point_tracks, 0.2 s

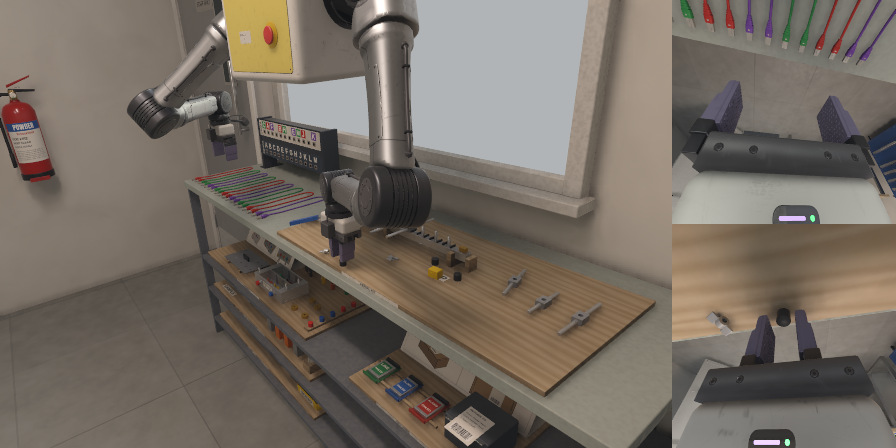R 16 71 1110, 6 92 38, 58 28 -77, 28. L -381 -240 1548, 6 92 38, 60 27 -75, 94. Base. Camera 1337, -6 -92 -38
0: (338.4, 206.4, 1.064)
1: (335.7, 248.9, 1.128)
2: (347.3, 255.2, 1.092)
10: (218.6, 117.9, 1.502)
11: (231.4, 155.8, 1.506)
12: (217.5, 150.7, 1.591)
base: (0.000, 0.000, 0.000)

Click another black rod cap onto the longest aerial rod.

0: (338.8, 211.6, 1.069)
1: (336.0, 253.5, 1.133)
2: (347.5, 260.0, 1.097)
